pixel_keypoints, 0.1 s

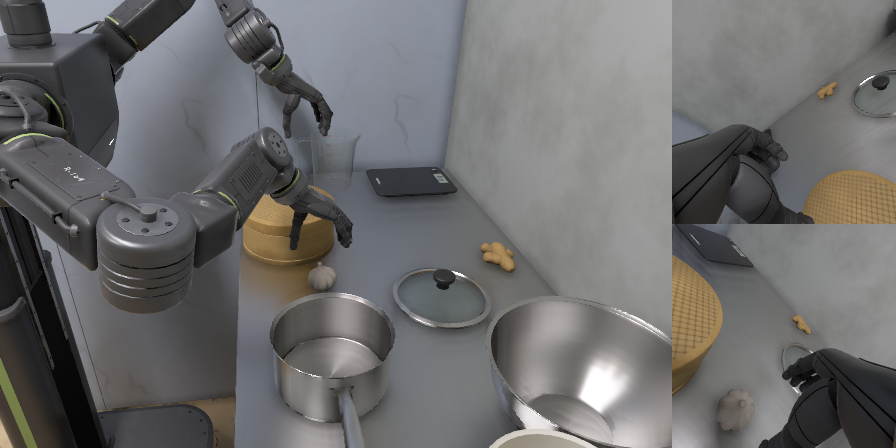R -32 30 882, -2 88 48, 95 -13 28, 76, tips 13 -5 104, 18 84 105, 3 84 105, -10 84 102, -24 84 88. L -58 -183 977, -2 87 49, -95 14 -29, 60, tips 12 -3 104, 18 -75 105, 3 -75 106, -10 -76 102, -23 -75 91. Camera 570, 2 -87 -49

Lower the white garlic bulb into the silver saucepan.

R485440536460534535507523533t500501500i500499500m500501500r500500500l500501500 L469267500448363499490358501t500500500i500500500m500500500r500501500l500500500
